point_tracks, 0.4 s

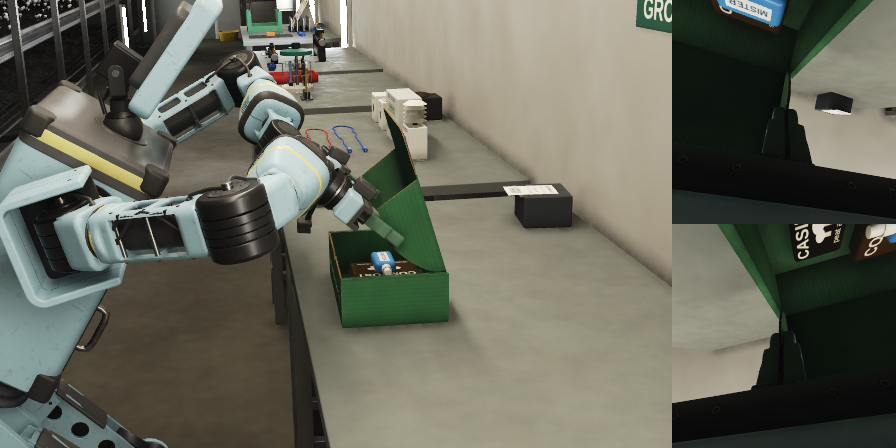R 100 23 1583, 77 59 23, -6 -30 95, 2. L 70 -61 1812, 86 43 28, -19 -25 95, 2. Base. Camera 635, -3 -96 -29
0: (339.4, 194.4, 1.556)
1: (394.8, 238.7, 1.573)
2: (393.3, 234.6, 1.594)
10: (318.0, 163.7, 1.779)
11: (370.0, 190.4, 1.823)
12: (372.5, 192.8, 1.802)
base: (0.000, 0.000, 0.000)

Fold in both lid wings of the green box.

0: (319.3, 227.9, 1.558)
1: (384.7, 254.5, 1.576)
2: (382.6, 250.7, 1.596)
10: (302.4, 192.6, 1.801)
11: (361.1, 204.1, 1.832)
12: (362.6, 206.7, 1.813)
